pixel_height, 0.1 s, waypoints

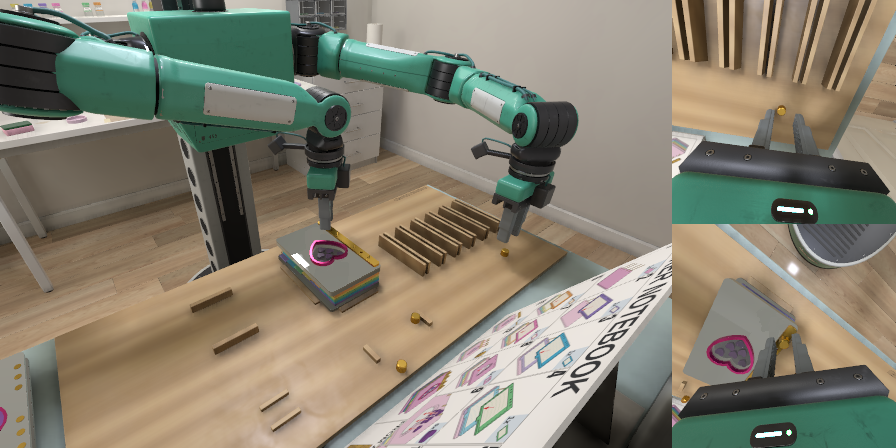R -21 375 590, 0 100 0, 12 0 99, 22. L 331 390 564, 0 100 0, 79 0 61, 27. Base. Camera 449, 0 55 84, 100 0 0

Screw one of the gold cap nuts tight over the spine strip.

R325218075500501500478 L508231059500501499500 B500500500
